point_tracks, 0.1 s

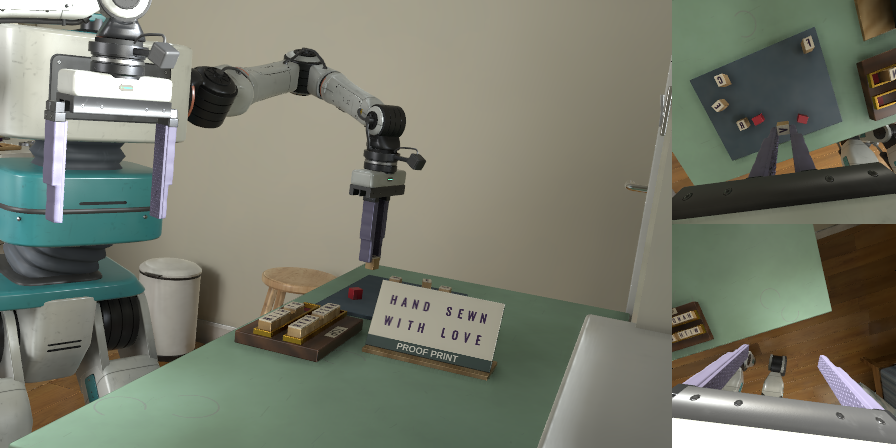R -281 -18 1017, -11 98 18, -73 4 -68, 128. L 66 59 1595, -11 98 18, -56 9 -82, 21. Base. Camera 418, 11 -98 -17
0: (113.8, 111.4, 0.996)
1: (160.0, 207.1, 1.067)
2: (49.8, 210.5, 0.966)
10: (376.3, 192.7, 1.574)
11: (363.5, 254.9, 1.578)
12: (374.7, 252.4, 1.612)
base: (0.000, 0.000, 0.000)

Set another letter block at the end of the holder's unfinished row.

0: (113.6, 111.2, 0.995)
1: (159.9, 206.9, 1.067)
2: (49.6, 210.3, 0.966)
10: (365.3, 191.0, 1.528)
11: (353.6, 254.1, 1.542)
12: (361.6, 253.6, 1.555)
